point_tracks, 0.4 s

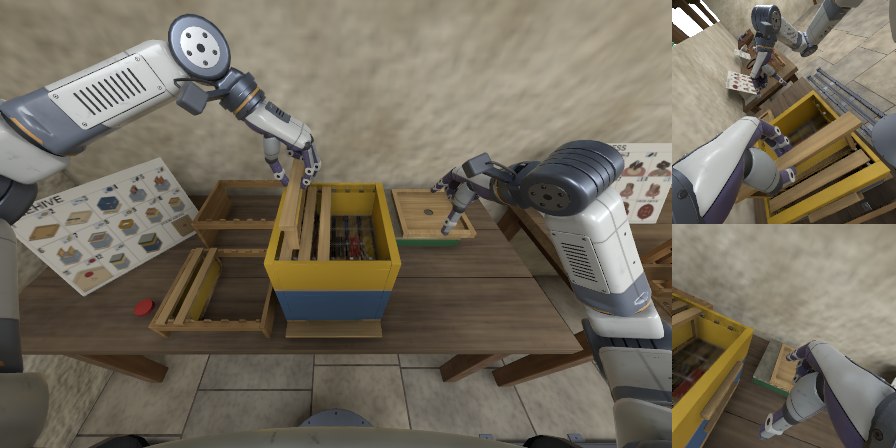R 228 -37 489, -25 55 80, 6 -82 58, 71, tips 15 -12 123, 15 103 124, 6 43 74, -10 40 66, -22 39 60. L -80 -86 437, -1 70 71, -100 0 -1, 19, tips 15 -29 124, 24 -63 125, 7 -63 125, -11 -43 56, -22 -42 51. Base. Head 0 46. Camera 684, 0 -70 -72
0: (481.8, 164.6, 0.393)
1: (443.8, 223.1, 0.463)
2: (435.0, 190.9, 0.515)
3: (0.015, -0.012, 0.123)
4: (0.015, 0.103, 0.124)
5: (0.006, 0.043, 0.074)
6: (-0.010, 0.040, 0.066)
7: (-0.022, 0.039, 0.060)
10: (284.4, 114.9, 0.352)
11: (284.0, 179.1, 0.437)
12: (303.9, 179.1, 0.437)
13: (0.015, -0.029, 0.124)
14: (0.024, -0.063, 0.125)
15: (0.007, -0.063, 0.125)
16: (-0.011, -0.043, 0.056)
17: (-0.022, -0.042, 0.051)
base: (0.000, 0.000, 0.000)
head: (0.001, 0.801)

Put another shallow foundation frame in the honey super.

0: (482.0, 164.6, 0.393)
1: (443.8, 223.0, 0.463)
2: (435.1, 190.8, 0.515)
4: (0.015, 0.106, 0.124)
5: (0.006, 0.044, 0.074)
7: (-0.021, 0.039, 0.060)
10: (339.9, 114.2, 0.359)
11: (332.9, 177.2, 0.445)
12: (345.1, 177.2, 0.445)
13: (0.017, -0.045, 0.119)
14: (0.023, -0.056, 0.123)
15: (0.006, -0.055, 0.122)
16: (-0.010, -0.043, 0.056)
